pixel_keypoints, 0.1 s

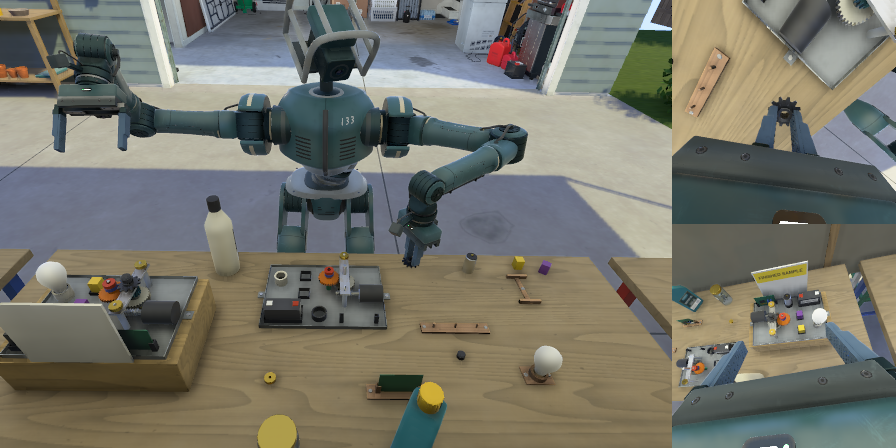R -496 -160 740, 6 99 -15, -100 4 -8, 110. L 194 85 927, -2 79 61, -45 -55 70, 20. Base. Camera 743, 2 -79 -61

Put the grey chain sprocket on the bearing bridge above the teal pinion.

R259298500 L560488489551539487558552493 B500500500
